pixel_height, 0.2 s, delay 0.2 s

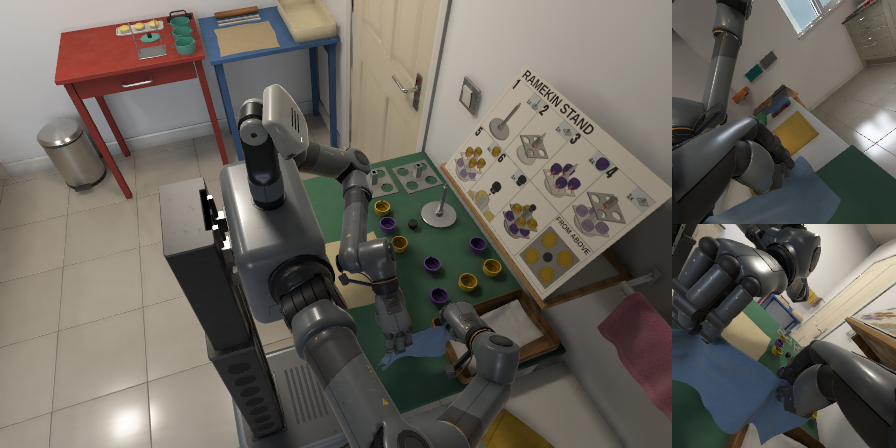R 261 972 488, 5 96 28, -29 -25 92, 0, tips 19 47 120, 25 60 125, 6 56 124, -13 51 121. L 115 979 443, 8 97 -24, -28 26 92, 0, tips 15 -48 119, 24 -52 124, 6 -53 123, -13 -49 121. Base. Camera 1148, -1 77 64, 100 1 0

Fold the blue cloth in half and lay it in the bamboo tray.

R465340174501499493500t502519490i498481492m500492496r500500500 L405360167495495492500t505483491i499516492m500506497r500500500
